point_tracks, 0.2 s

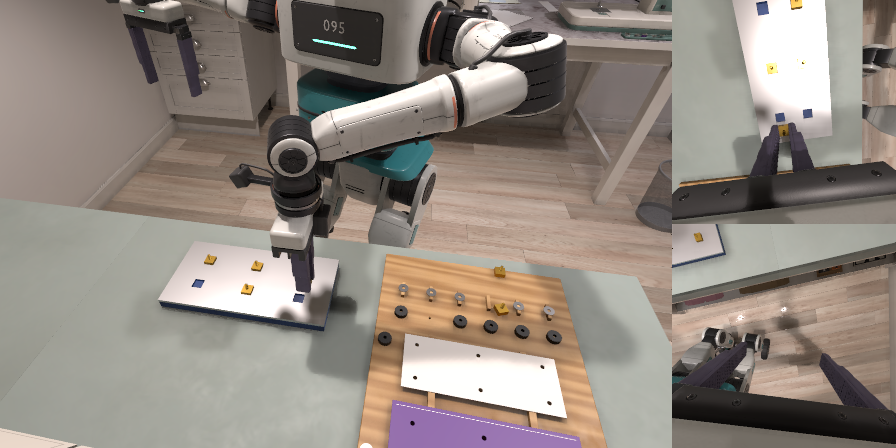R -364 -314 880, 0 74 67, -86 -34 38, 128. L -52 93 668, 1 74 68, 18 -67 72, 17. Base. Camera 587, 0 -74 -67
0: (155.6, 24.3, 0.799)
1: (196.2, 89.4, 0.852)
2: (149.5, 75.7, 0.907)
10: (299.2, 226.2, 0.587)
11: (306.7, 269.8, 0.682)
12: (301.6, 286.4, 0.655)
base: (0.000, 0.000, 0.000)

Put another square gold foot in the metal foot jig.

0: (155.5, 24.1, 0.799)
1: (196.2, 89.1, 0.851)
2: (149.4, 75.5, 0.907)
10: (292.1, 236.3, 0.597)
11: (298.8, 281.8, 0.685)
12: (295.9, 290.9, 0.671)
